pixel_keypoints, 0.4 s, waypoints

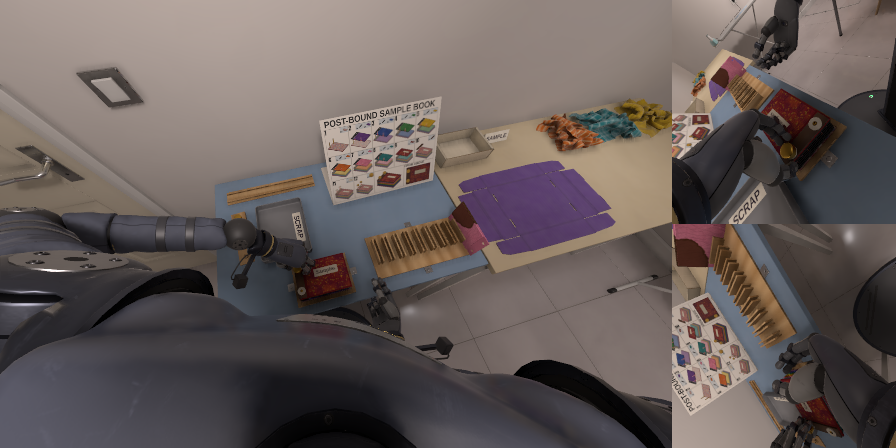R 110 161 603, -37 -84 40, 38 26 89, 16, tips 15 32 125, 24 62 125, 7 63 126, -9 40 66, -21 39 59. L -117 133 673, 0 46 89, -100 -7 3, 34, tips 15 -22 124, 24 -71 125, 6 -71 126, -10 -40 66, -21 -39 59. Base. Head 13 63. Camera 736, 0 -45 -89

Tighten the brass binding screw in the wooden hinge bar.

R561656500538587506541588494t500500500i500500500m500500500r500500500l500500500 L454546498454572490467559508t500500500i500500500m500499500r500500500l500500499 B500500500
